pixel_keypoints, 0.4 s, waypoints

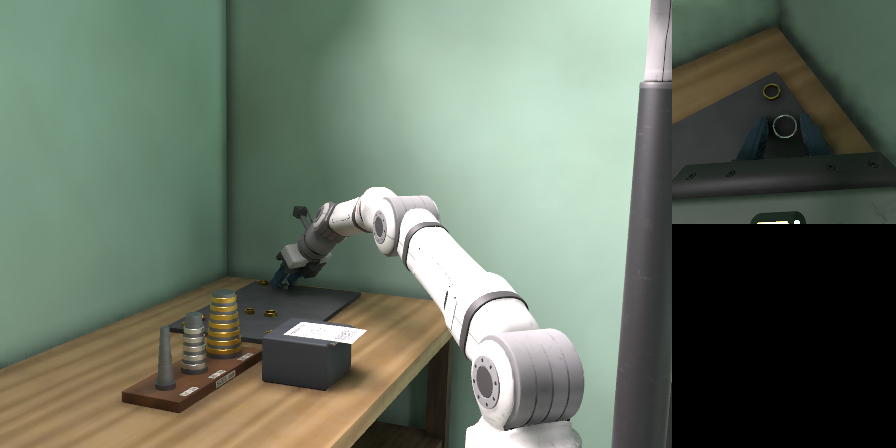R -117 127 1854, -51 59 63, 73 -10 68, 38. Base. Camera 465, 2 -99 -17

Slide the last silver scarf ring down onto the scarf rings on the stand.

R473538500439584503455581498 B500500500
